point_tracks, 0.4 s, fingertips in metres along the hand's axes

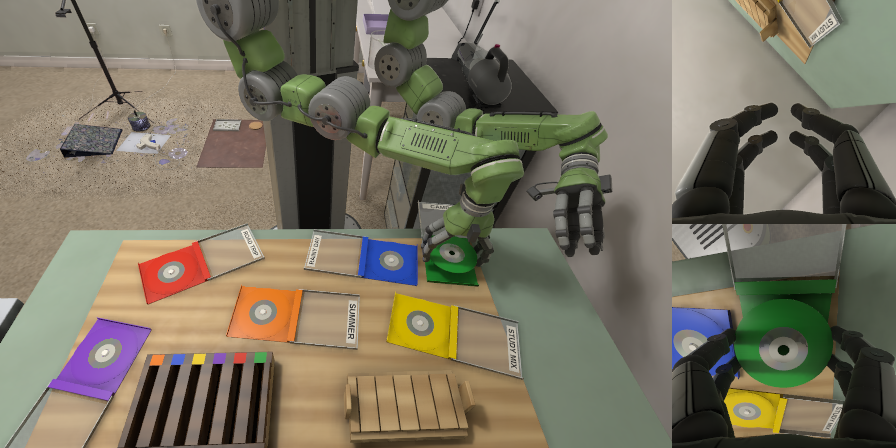R 263 65 784, -4 66 75, 100 9 -2, 102, tips 18 -60 147, 18 58 147, -18 57 147, -18 -59 147. L 431 36 615, -27 88 -39, 68 46 57, 13, tips 18 15 147, 18 -15 147, -18 -15 146, -18 15 146. Base. Camera 662, 4 -67 -75
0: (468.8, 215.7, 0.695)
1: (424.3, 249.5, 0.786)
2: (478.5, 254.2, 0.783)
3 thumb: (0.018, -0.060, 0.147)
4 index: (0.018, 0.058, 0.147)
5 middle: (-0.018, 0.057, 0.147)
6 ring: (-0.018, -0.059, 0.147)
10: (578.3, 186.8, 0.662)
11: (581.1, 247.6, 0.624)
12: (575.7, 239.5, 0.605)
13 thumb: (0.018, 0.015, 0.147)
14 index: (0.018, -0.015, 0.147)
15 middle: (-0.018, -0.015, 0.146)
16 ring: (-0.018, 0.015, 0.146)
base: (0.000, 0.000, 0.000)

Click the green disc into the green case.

0: (469.9, 216.1, 0.694)
1: (428.6, 250.1, 0.785)
2: (476.2, 254.3, 0.782)
3 thumb: (0.019, -0.056, 0.147)
4 index: (0.018, 0.054, 0.148)
5 middle: (-0.018, 0.051, 0.148)
6 ring: (-0.018, -0.053, 0.148)
10: (578.4, 186.9, 0.662)
11: (581.1, 247.7, 0.624)
12: (575.8, 239.6, 0.605)
13 thumb: (0.018, 0.014, 0.147)
15 middle: (-0.018, -0.015, 0.147)
16 ring: (-0.018, 0.014, 0.146)
